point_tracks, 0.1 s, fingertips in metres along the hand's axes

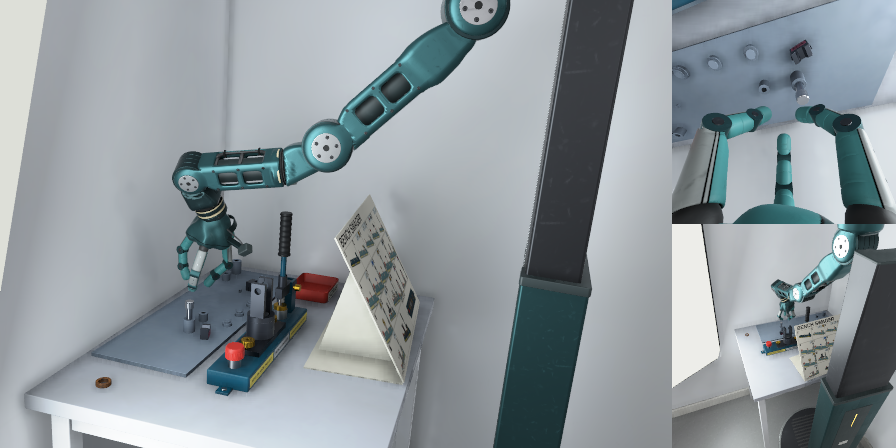R -290 116 1269, -34 88 33, -83 -11 -55, 34, tips 0 -26 152, 21 12 152, -22 13 152. Base. Camera 563, 8 -97 -25
0: (211.0, 227.8, 1.230)
1: (207.7, 279.5, 1.284)
2: (182.9, 278.0, 1.254)
3 thumb: (0.000, -0.026, 0.152)
4 index: (0.021, 0.012, 0.152)
5 middle: (-0.022, 0.013, 0.152)
base: (0.000, 0.000, 0.000)

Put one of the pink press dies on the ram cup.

0: (212.0, 230.2, 1.223)
1: (210.6, 283.5, 1.274)
2: (182.6, 277.6, 1.257)
3 thumb: (0.000, -0.027, 0.153)
4 index: (0.024, 0.014, 0.152)
5 middle: (-0.024, 0.014, 0.152)
